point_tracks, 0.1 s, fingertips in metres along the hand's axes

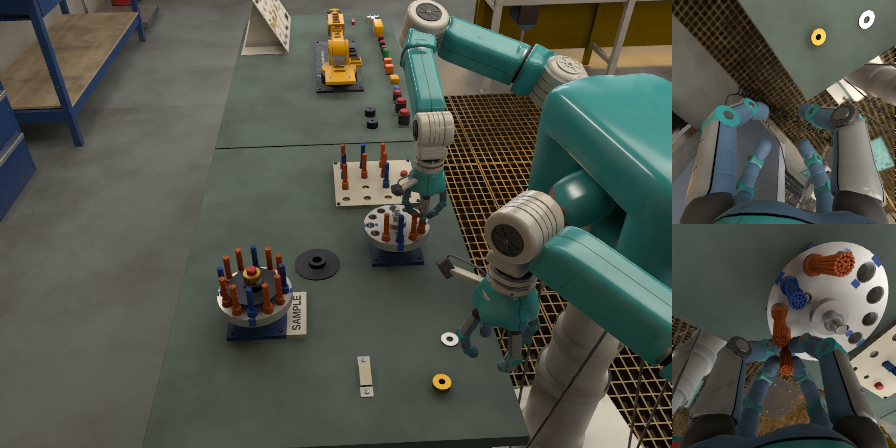R 191 -24 1253, 1 75 66, 11 -65 75, 14, tips 0 -13 121, 14 0 123, 0 14 122, -13 0 122. L 220 171 796, 1 78 62, -19 -61 77, 45, tips 0 29 123, 29 0 123, 0 -29 123, -29 0 123. Base. Camera 890, -2 -78 -62
0: (427.5, 167.5, 1.174)
1: (422.0, 217.2, 1.240)
2: (421.9, 207.4, 1.265)
3 thumb: (0.000, -0.013, 0.121)
4 index: (0.014, 0.000, 0.123)
5 middle: (0.000, 0.014, 0.122)
6 ring: (-0.013, 0.000, 0.122)
10: (508.6, 283.7, 0.721)
11: (484.2, 328.1, 0.821)
12: (502.9, 364.1, 0.771)
13 thumb: (0.000, 0.029, 0.123)
14 index: (0.029, 0.000, 0.123)
15 middle: (0.000, -0.029, 0.123)
16 ring: (-0.029, 0.000, 0.123)
base: (0.000, 0.000, 0.000)

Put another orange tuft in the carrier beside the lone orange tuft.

0: (427.8, 165.2, 1.170)
1: (422.3, 215.6, 1.235)
2: (422.2, 205.0, 1.263)
3 thumb: (0.000, -0.015, 0.123)
4 index: (0.016, 0.000, 0.123)
5 middle: (0.000, 0.015, 0.123)
6 ring: (-0.015, 0.000, 0.122)
10: (508.8, 283.7, 0.721)
11: (484.3, 328.0, 0.821)
12: (503.1, 364.1, 0.771)
13 thumb: (0.000, 0.030, 0.124)
14 index: (0.029, 0.000, 0.124)
15 middle: (0.000, -0.029, 0.124)
16 ring: (-0.029, 0.000, 0.124)
